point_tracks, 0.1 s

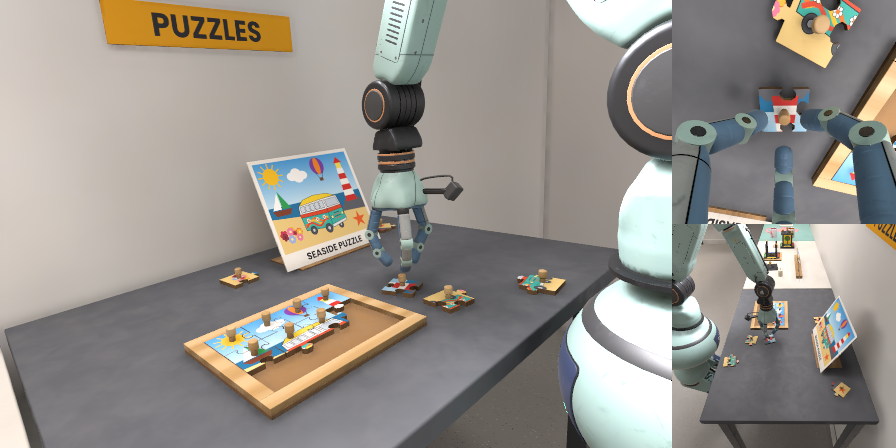R 111 58 728, 9 97 22, -85 19 -49, 34, tips 0 -25 147, 22 12 146, -22 12 147. Base. Camera 292, -8 -97 -23
0: (396.8, 187.1, 0.702)
1: (413.1, 254.2, 0.741)
2: (388.2, 261.5, 0.715)
3: (0.000, -0.025, 0.147)
4: (0.022, 0.012, 0.146)
5: (-0.022, 0.012, 0.147)
base: (0.000, 0.000, 0.000)

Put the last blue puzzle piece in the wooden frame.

0: (396.8, 188.3, 0.702)
1: (413.2, 255.2, 0.742)
2: (388.2, 262.8, 0.715)
5: (-0.022, 0.013, 0.147)
